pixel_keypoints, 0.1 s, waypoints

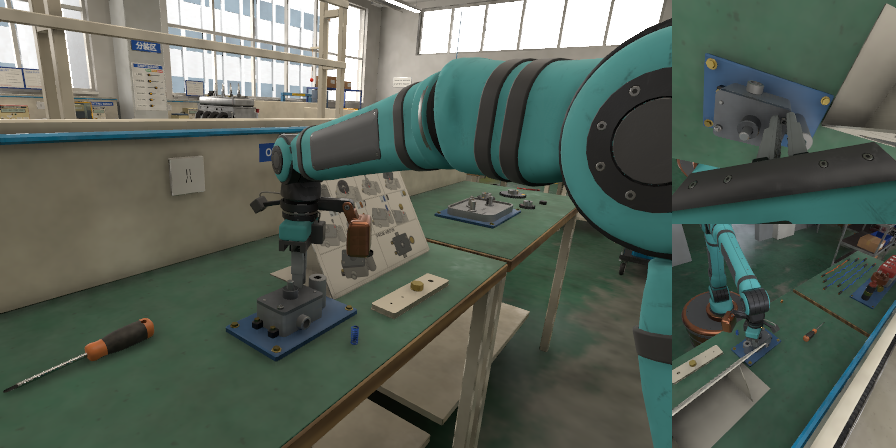R -69 103 765, -4 96 29, 15 -28 95, 10. Camera 390, 4 -96 -28

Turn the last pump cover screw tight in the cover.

R463488500461583506463577494
